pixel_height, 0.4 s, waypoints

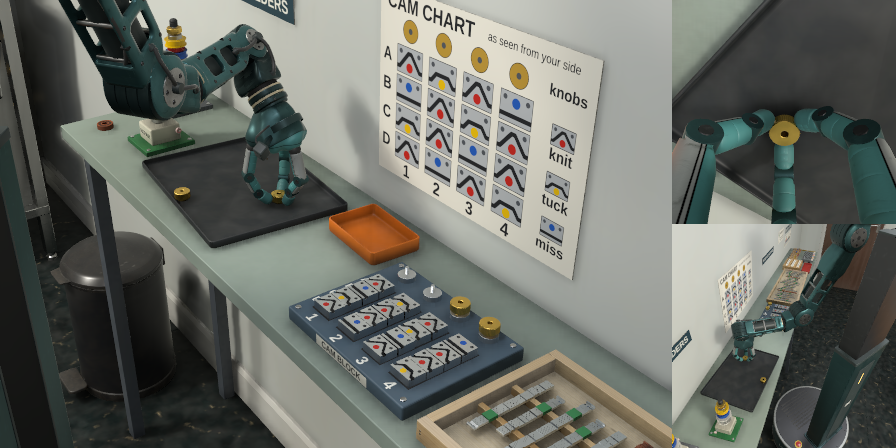R -102 708 1326, 0 100 0, -76 0 65, 22, tips 0 -18 153, 17 10 152, -18 10 152. Base. Camera 729, -1 50 87, 100 1 0

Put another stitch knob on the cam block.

R278183039500500500483t500512494i485492492m515492493 B500500500
